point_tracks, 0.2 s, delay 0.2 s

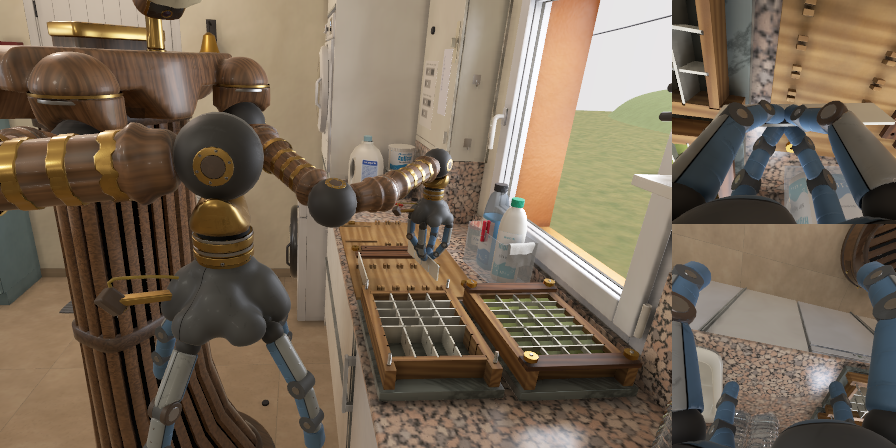R -121 201 514, -4 93 35, 45 -30 84, 195, tips 0 -110 179, 109 0 179, 0 109 179, -109 0 179. L 274 91 1348, -4 93 36, -85 -22 47, 7, tips 0 13 178, 12 1 178, -1 -14 178, -13 -1 179. Base. Camera 697, 4 -93 -35
0: (226.1, 306.8, 0.472)
1: (157.4, 467.5, 0.424)
2: (282.1, 347.1, 0.605)
3: (0.000, -0.110, 0.179)
4: (0.109, 0.000, 0.179)
5: (0.000, 0.109, 0.179)
6: (-0.109, 0.000, 0.179)
10: (429.6, 216.0, 1.305)
11: (420.9, 252.0, 1.355)
12: (429.4, 254.2, 1.342)
13: (0.000, 0.013, 0.178)
14: (0.012, 0.001, 0.178)
15: (-0.001, -0.014, 0.178)
16: (-0.013, -0.001, 0.179)
base: (0.000, 0.000, 0.000)

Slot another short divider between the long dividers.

0: (226.7, 306.2, 0.472)
1: (158.1, 466.7, 0.424)
2: (282.6, 346.8, 0.605)
10: (435.3, 226.2, 1.198)
11: (426.6, 266.0, 1.240)
12: (433.8, 266.6, 1.239)
13: (0.000, 0.009, 0.176)
14: (0.004, -0.001, 0.174)
15: (0.000, -0.006, 0.175)
16: (-0.005, 0.001, 0.174)
